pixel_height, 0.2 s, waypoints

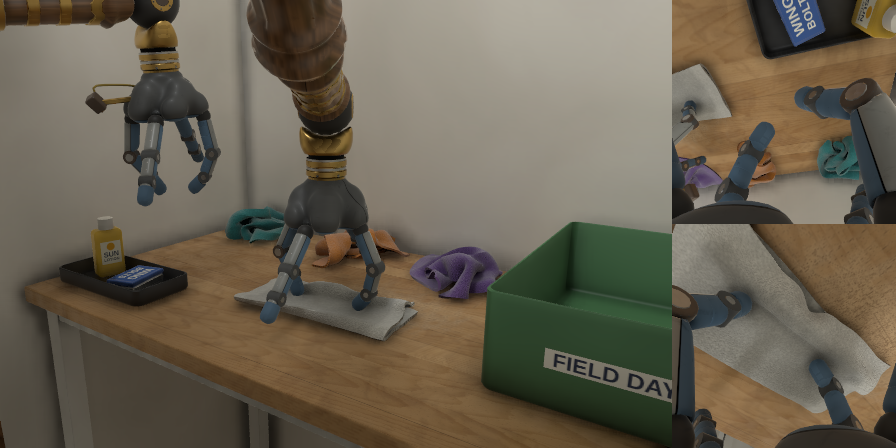R -14 316 817, 0 100 1, 85 0 -52, 90, tips 0 -55 179, 146 0 158, 0 55 179, -146 0 157. L -264 163 919, 4 100 7, -100 4 3, 36, tips 0 28 179, 146 0 158, 0 -28 179, -145 0 158. Base. Camera 339, 0 25 97, 100 0 0

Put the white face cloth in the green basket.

R326292022500499500491t500505500i500500500m500496500r501500501 L177183175500499500501t500500500i500500500m500500500r499500500 B500500500
